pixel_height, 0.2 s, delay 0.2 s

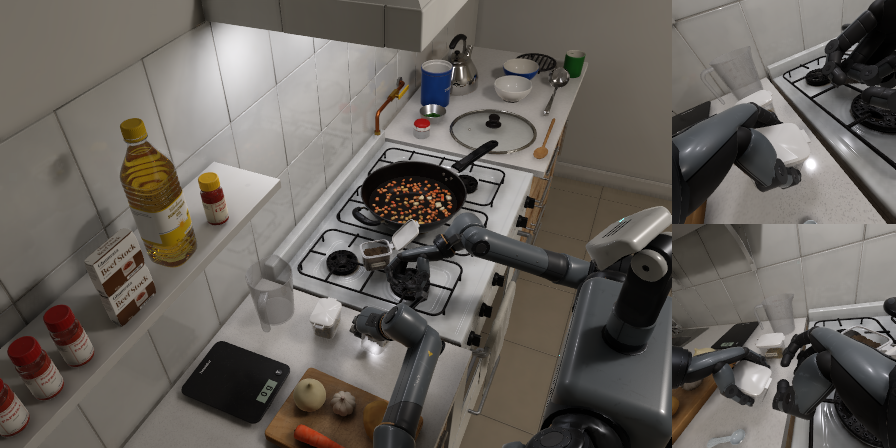R 102 1051 976, -38 65 -65, -86 0 50, 9, tips 17 29 108, 26 64 109, 6 44 75, -13 40 67. L 44 1123 908, 19 94 30, 84 0 -54, 50, tips 17 -14 124, 27 -79 125, 6 -81 125, -16 -81 121. Camera 1171, -4 65 76, 100 6 0

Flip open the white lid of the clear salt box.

R397310057497501503501t500500500i500500500m500500501r500500500 L379332039529499481485t503465491i498520496m500515497r500505499
